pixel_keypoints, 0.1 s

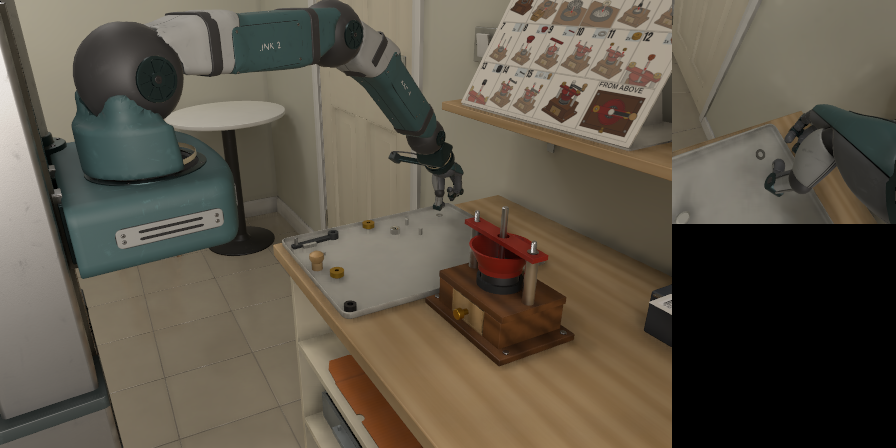R 262 -43 1302, 9 89 44, 64 -39 66, 18, tips 17 24 106, 17 70 107, 6 44 74. Base. Camera 525, -4 -92 -40

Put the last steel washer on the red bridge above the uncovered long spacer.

R610400500606475502613468498t500501500i500498500m500500500 B500500500
